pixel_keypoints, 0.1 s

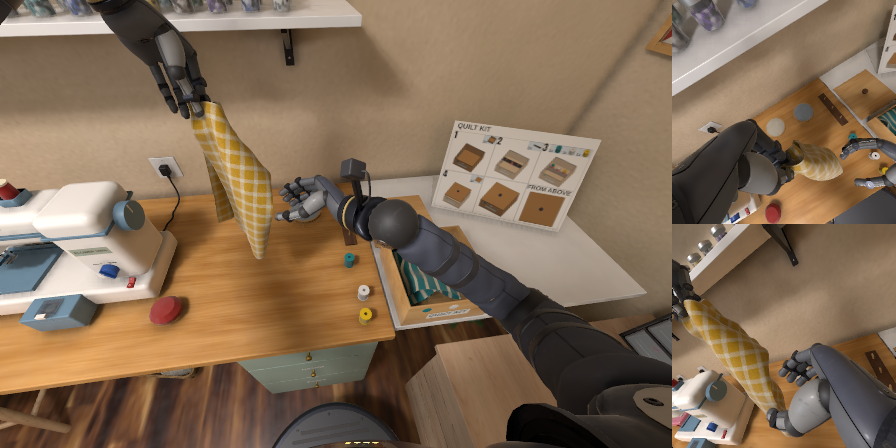R -100 -39 487, -92 25 29, 2 -74 67, 45, tips 15 17 124, 21 77 125, 4 77 126, -13 78 122, -28 79 109. L -218 -188 405, 26 86 43, 5 44 -90, 0, tips 13 -39 124, 22 -50 126, 3 -49 125, -13 -47 121, -27 -49 109. Base. Head -8 48. Camera 657, 0 -67 -74

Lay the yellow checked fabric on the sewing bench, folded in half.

R488448515428494507435456514t500501500i500500500m500500500r500500500l500499500 L323188499t506466483i496522490m501509495r500499500l500500500 B500500500
